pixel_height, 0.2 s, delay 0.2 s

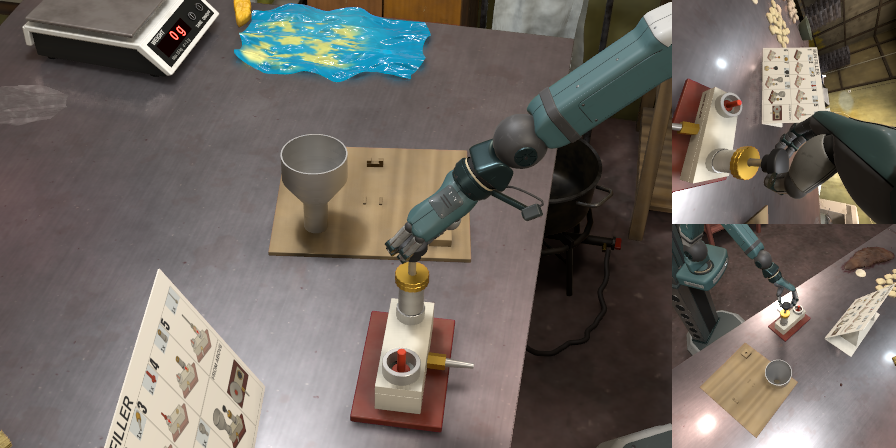R 104 1111 1246, -27 88 38, -80 1 -60, 34, tips 15 21 124, 24 70 125, 6 70 125. Base. Camera 1334, -1 65 76, 100 1 0

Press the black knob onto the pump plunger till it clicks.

R413250211500500500485t505539486i498480494m500482493 B500500500
